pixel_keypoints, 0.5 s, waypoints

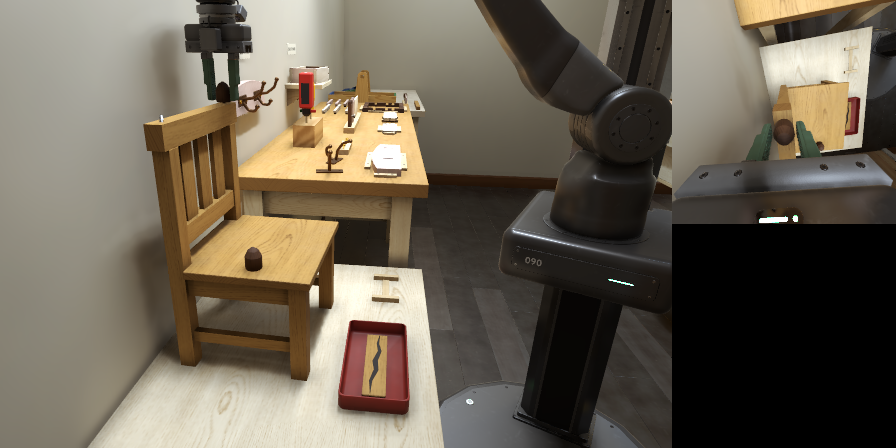R -214 -247 871, -1 93 36, 98 8 -17, 34. Base. Camera 531, 1 -93 -37

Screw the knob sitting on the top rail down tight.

R382202500378304497396305504 B500500500
